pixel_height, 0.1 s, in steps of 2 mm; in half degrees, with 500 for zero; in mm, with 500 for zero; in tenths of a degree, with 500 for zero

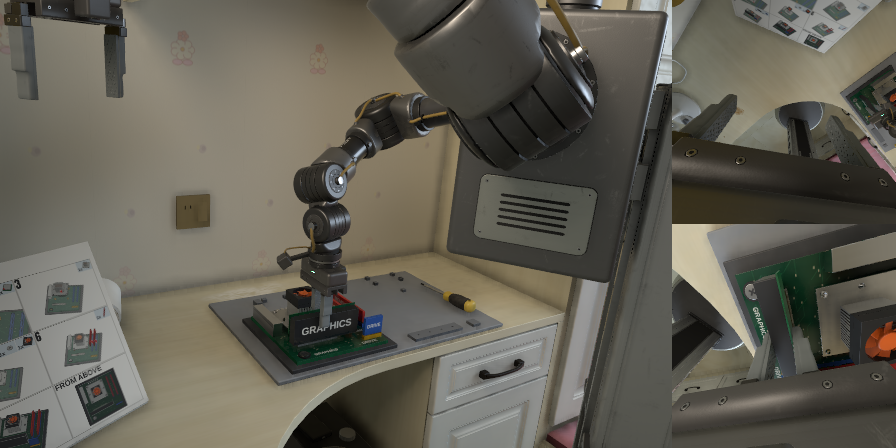R 4 505 1057, 1 100 0, -53 0 85, 21. L -300 45 661, 0 100 0, 41 0 91, 110. Base. Camera 1351, 2 27 96, 100 -7 0

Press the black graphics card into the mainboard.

R320317423500500500513 L074087653 B500500500
